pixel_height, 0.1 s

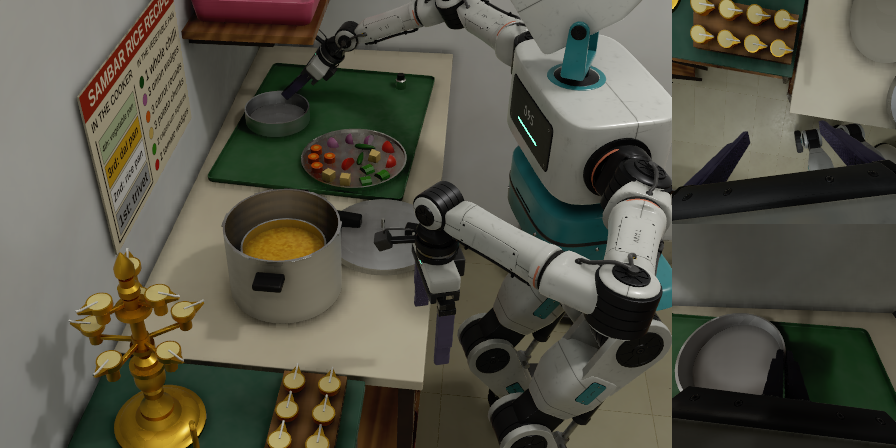R -159 1144 2023, -65 73 21, 31 -1 95, 4. L 135 1032 1016, 0 100 0, -16 0 99, 128. Base. Camera 1190, -2 62 78, 100 3 0

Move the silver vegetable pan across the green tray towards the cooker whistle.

R290087058499497500496 B500500500
